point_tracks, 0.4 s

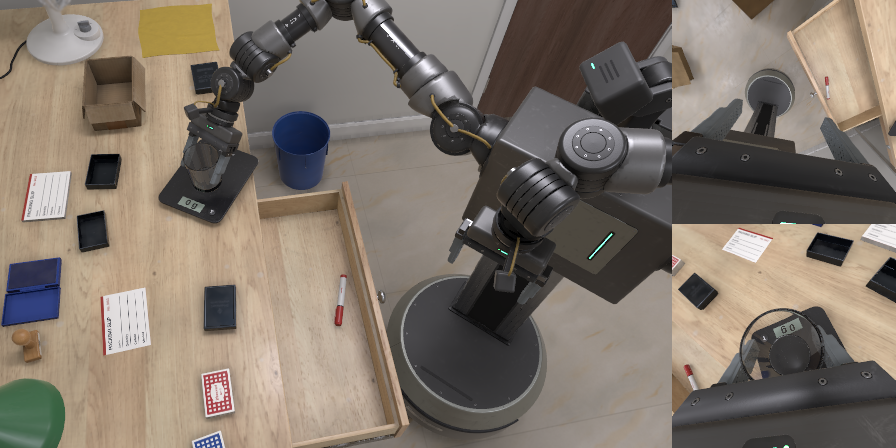R -309 -124 1268, -41 86 31, -83 -49 26, 77. L 236 78 858, -5 53 84, -83 -50 26, 110. Camera 1276, 5 -53 -84
0: (217.8, 120.9, 1.231)
1: (216.0, 179.0, 1.255)
2: (183.4, 159.0, 1.281)
10: (513.1, 233.5, 0.757)
11: (450.8, 252.3, 0.875)
12: (526.5, 296.0, 0.841)

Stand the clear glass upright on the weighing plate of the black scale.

0: (224.1, 109.8, 1.268)
1: (221.4, 165.9, 1.293)
2: (191.4, 147.8, 1.317)
10: (513.3, 233.7, 0.756)
11: (450.9, 252.5, 0.875)
12: (526.7, 296.2, 0.841)
